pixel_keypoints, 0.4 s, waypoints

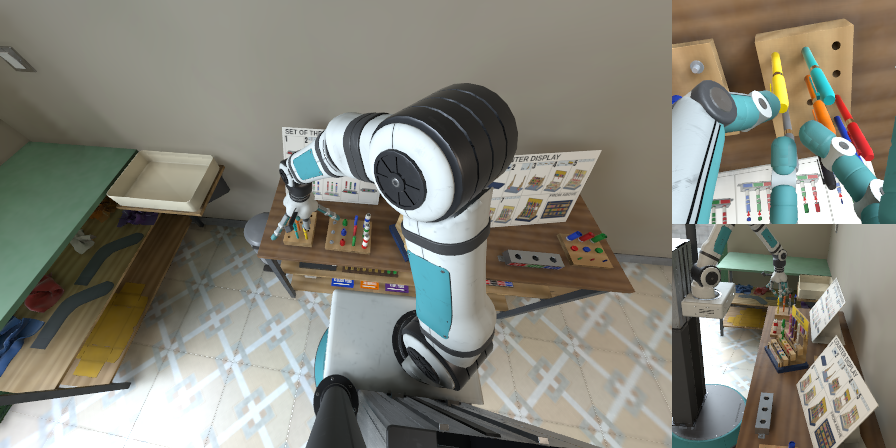R -115 -12 787, -7 48 87, -37 -83 43, 21, tips 0 -18 147, 107 -35 135, 11 15 146, -11 15 146, -113 -36 129. Base. Camera 843, 0 -51 -86

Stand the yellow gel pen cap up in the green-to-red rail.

R465472542469509534465490539i504498496m500500500r501499500l500500500 B500500500
